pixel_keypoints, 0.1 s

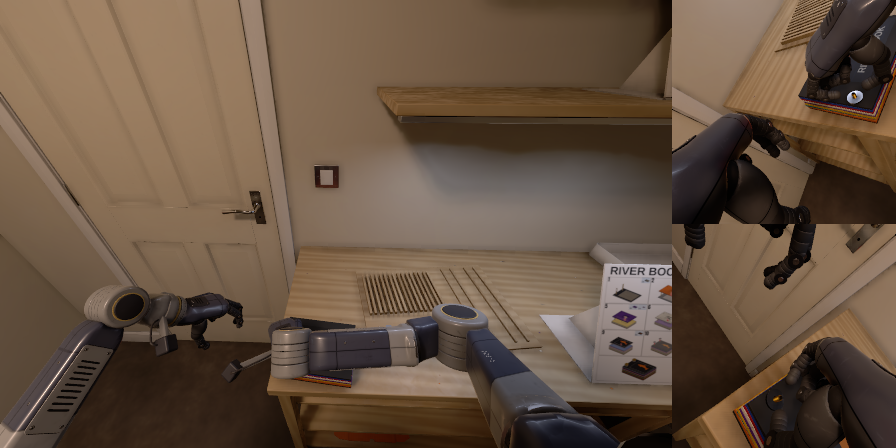R -131 324 592, 0 82 57, -39 -53 76, 17, tips 17 24 107, 17 69 108, 6 43 73, -10 41 62, -22 40 56. L -278 265 577, 0 82 57, -68 42 -60, 63, tips 15 -8 124, 23 -86 125, 6 -86 125, -10 -40 66, -21 -39 59. Base. Camera 664, 0 -82 -57

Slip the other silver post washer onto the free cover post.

R439645483447695489445679480t500501500i500500500m500500501r500500502l500499501 L371614500371677504401644496t500500500i500500500m500500500r500500500l500500500 B500500500
